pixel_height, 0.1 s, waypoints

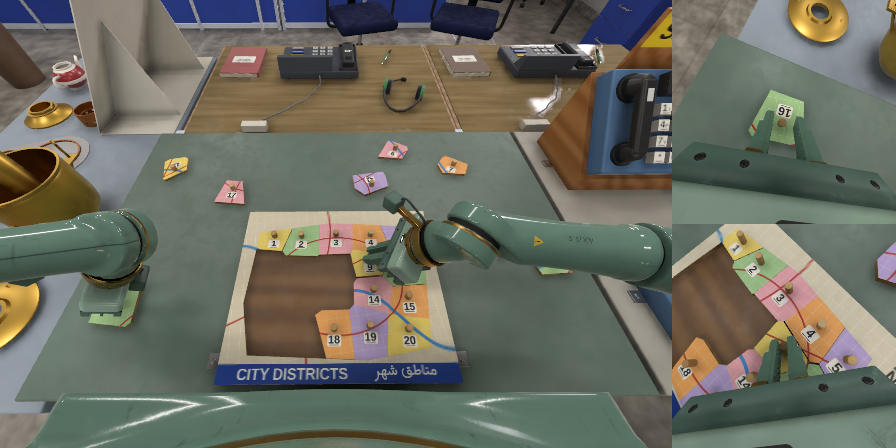R 70 460 225, -51 82 26, 45 -1 89, 11. L -403 462 142, -56 82 -10, -17 1 99, 28. Base. Head 0 57. Camera 500, 0 84 54, 100 0 0

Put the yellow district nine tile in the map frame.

R372255033500500500489 L114298028501499500500 B499500500 E500498
